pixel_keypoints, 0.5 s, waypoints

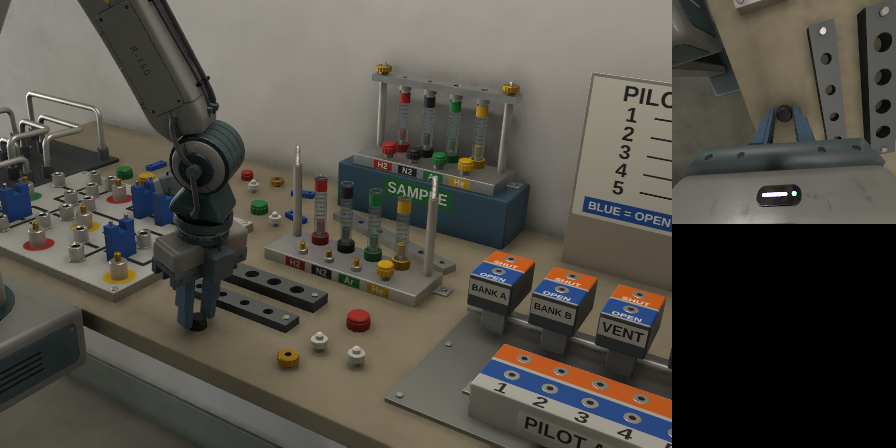R -179 114 962, -15 85 50, 68 -28 68, 26. Base. Camera 1369, 3 -92 -40

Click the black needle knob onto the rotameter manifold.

R374477497361601506374593488 B500500500
